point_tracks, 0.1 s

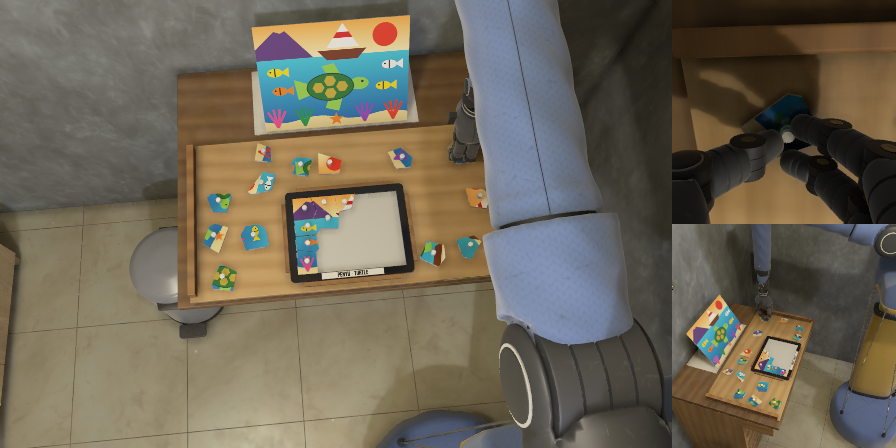R 300 -187 1464, 0 36 93, 0 93 -36, 0, tips 0 -12 176, 15 14 178, -15 8 177. Base. Camera 1348, 0 -35 -94
0: (468.0, 121.0, 1.352)
1: (457.3, 142.6, 1.468)
2: (457.9, 150.1, 1.460)
3: (0.000, -0.012, 0.176)
4: (0.015, 0.014, 0.178)
5: (-0.015, 0.008, 0.177)
base: (0.000, 0.000, 0.000)

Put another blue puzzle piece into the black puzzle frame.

0: (468.3, 120.3, 1.349)
1: (457.5, 142.1, 1.464)
2: (458.1, 149.4, 1.457)
3: (0.000, -0.007, 0.175)
4: (0.015, 0.009, 0.177)
5: (-0.015, 0.007, 0.177)
